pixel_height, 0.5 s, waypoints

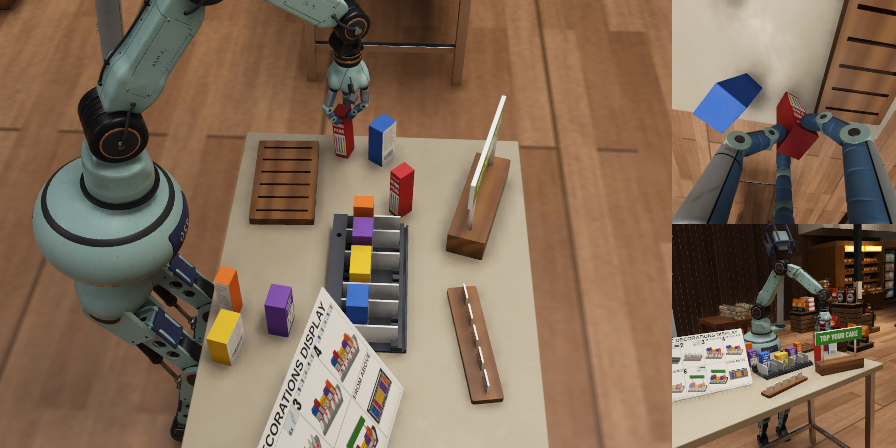R 0 1261 1436, -1 100 0, -91 0 41, 28, tips 0 -6 146, 27 15 146, -25 14 146. Base. Camera 1389, -2 75 66, 100 2 0

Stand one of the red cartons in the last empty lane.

R348104153500505500485t500505497i490496497m510495497
